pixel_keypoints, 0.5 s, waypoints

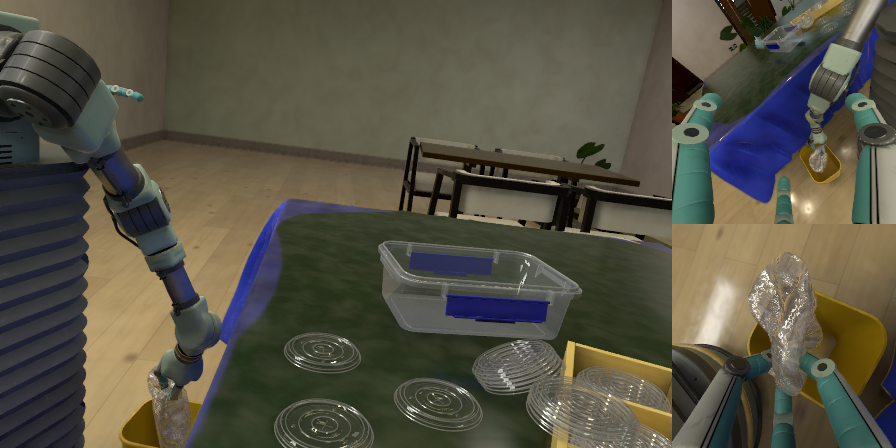R -384 385 1279, -42 70 57, 86 52 -1, 1, tips 0 -10 148, 7 3 149, -8 3 149. L -485 -215 1193, 79 57 -20, -35 17 -92, 142, tips 0 82 147, 71 -41 147, -71 -41 147. Camera 1084, 12 -96 -24

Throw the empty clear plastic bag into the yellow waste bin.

R348703500325737500345755500t500481499i518511498m483511498 L239308500248352500302352500
